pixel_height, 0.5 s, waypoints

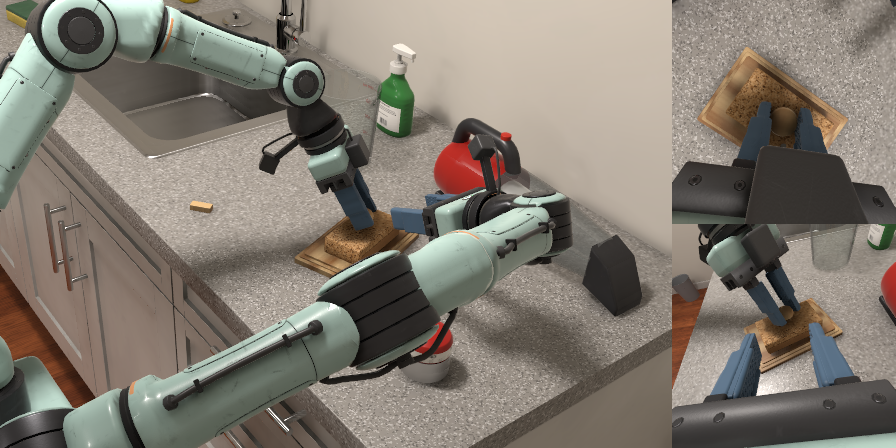R 140 662 1028, -54 43 73, 80 0 60, 50. L 74 725 1116, 47 88 -7, -15 0 -99, 28. Camera 794, 3 56 83, 100 -5 0

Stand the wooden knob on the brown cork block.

R417211132 L362213068500500500518
